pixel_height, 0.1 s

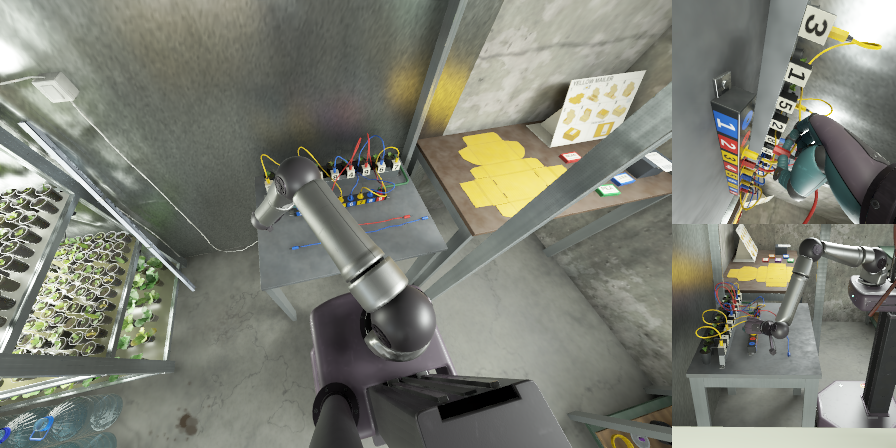R -109 758 605, 89 35 29, -30 -2 95, 0, tips 19 36 105, 18 57 108, 7 45 63, -10 43 56, -22 41 51. Base. Head -12 58. Camera 856, 0 85 53, 100 0 0

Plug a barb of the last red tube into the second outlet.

R311197080499500497500t502516490i504482488m500501498r499501498l500501499 B500500500
